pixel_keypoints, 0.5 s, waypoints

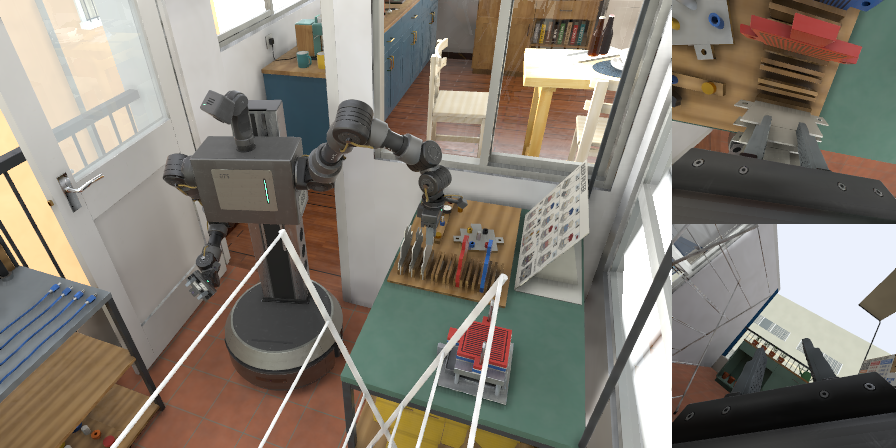R -500 234 1675, 3 4 -100, -66 -75 -6, 50. L 300 41 1494, 6 80 59, -37 57 -73, 35. Base. Camera 1862, -6 -80 -59

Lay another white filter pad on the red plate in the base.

R367588500 L593465476590519479594507474 B500500500
